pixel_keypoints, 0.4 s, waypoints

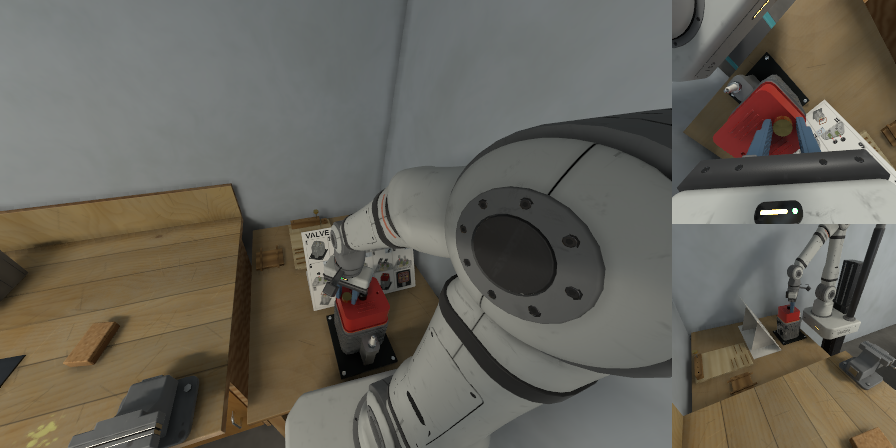R 29 196 609, -1 77 64, -92 -25 30, 34. Base. Camera 785, 0 -77 -64

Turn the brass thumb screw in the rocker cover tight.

R511564500513608508507604492 B500500500
